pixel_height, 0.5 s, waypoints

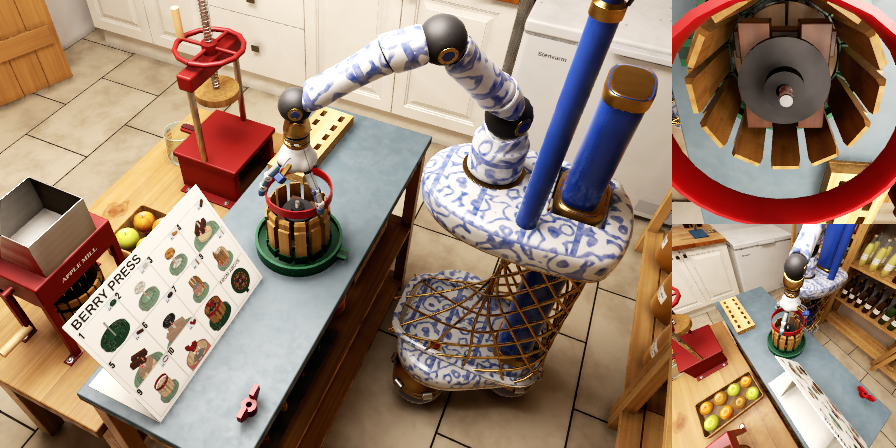R -77 971 1000, 0 100 1, -61 -1 79, 142, tips 0 -87 143, 77 45 142, -77 44 142. Base. Camera 1164, 1 74 67, 100 -1 0

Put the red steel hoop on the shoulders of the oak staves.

R296192189499500501500t500522507i465482509m534482509 B500500500
